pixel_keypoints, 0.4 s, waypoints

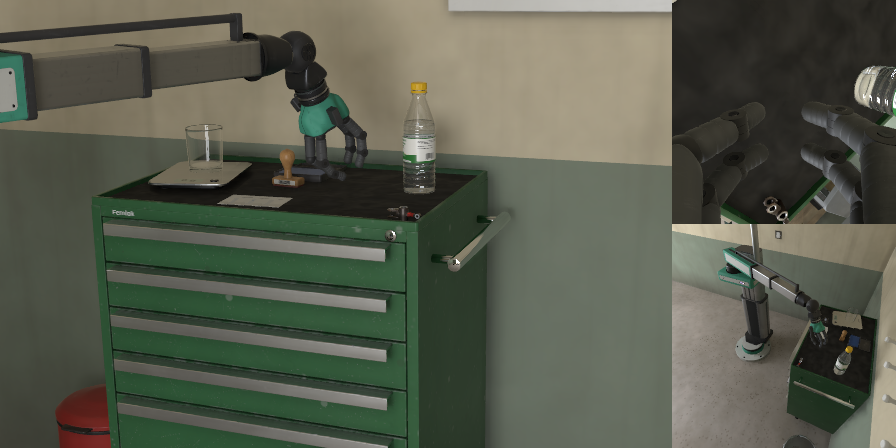R 15 -110 2099, 35 79 50, 74 -56 37, 27, tips 19 -21 147, 18 22 147, -18 21 146, -18 -21 146. Camera 502, -2 -97 -25

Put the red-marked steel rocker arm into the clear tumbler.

R531344479530446465546432475t500500500i500500500m500500500r500500500
